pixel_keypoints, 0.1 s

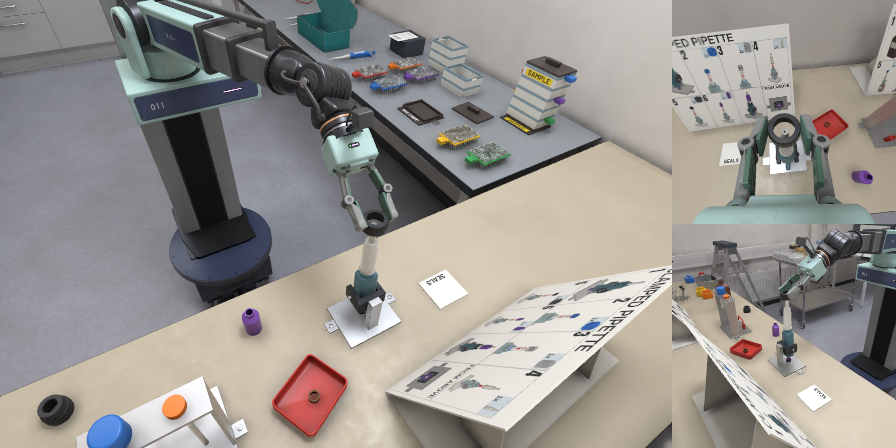R 59 -12 565, 35 93 -14, -90 30 -31, 41. Base. Camera 681, 3 -69 -72

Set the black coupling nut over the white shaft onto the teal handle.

R509409541549503539521516546 B500500500
